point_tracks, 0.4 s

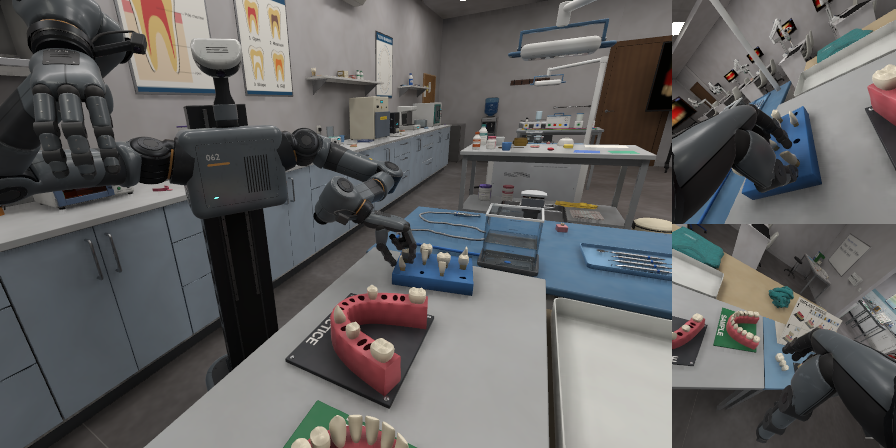R -298 -84 409, 5 94 34, 49 27 -83, 96, tips 17 -13 122, 29 106 123, 6 107 125, -18 107 121. L 161 85 783, 30 93 22, -95 26 18, 13, tips 17 -26 123, 25 -67 125, 6 -44 75, -13 -40 67. Base. Camera 410, -5 -94 -33
0: (73.2, 53.2, 0.369)
1: (107.7, 153.7, 0.457)
2: (97.4, 163.0, 0.361)
3: (0.017, -0.013, 0.122)
4: (0.029, 0.106, 0.123)
5: (0.006, 0.107, 0.125)
6: (-0.018, 0.107, 0.121)
10: (387.5, 211.8, 0.756)
11: (393.7, 259.0, 0.786)
12: (406.9, 255.8, 0.780)
13: (0.017, -0.026, 0.123)
14: (0.025, -0.067, 0.125)
15: (0.006, -0.044, 0.075)
16: (-0.013, -0.040, 0.067)
base: (0.000, 0.000, 0.000)

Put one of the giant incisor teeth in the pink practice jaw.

10: (387.6, 212.2, 0.756)
11: (394.9, 259.1, 0.785)
12: (405.6, 256.5, 0.781)
13: (0.017, -0.031, 0.123)
14: (0.025, -0.063, 0.125)
